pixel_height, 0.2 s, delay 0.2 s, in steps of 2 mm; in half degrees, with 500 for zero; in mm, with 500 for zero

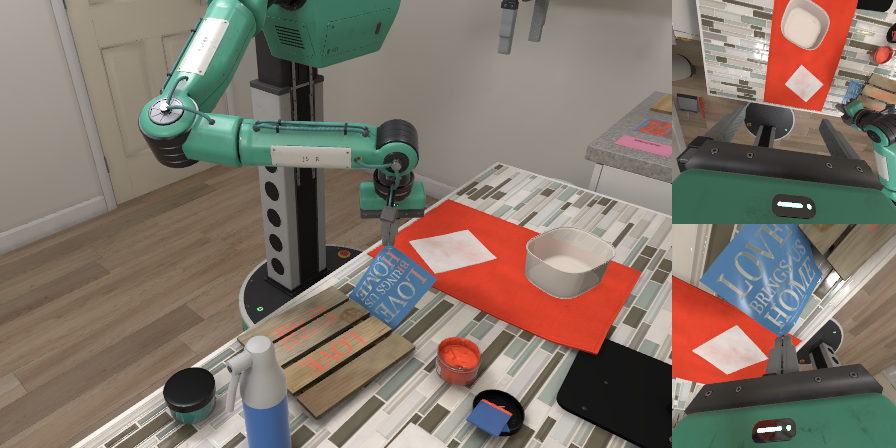R 97 546 821, 0 98 21, -100 1 -2, 0. L 329 218 965, 0 100 0, -67 0 -74, 110. Camera 1416, 0 53 85, 100 0 0

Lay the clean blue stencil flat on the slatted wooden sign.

R394223458500500500499 L520039599
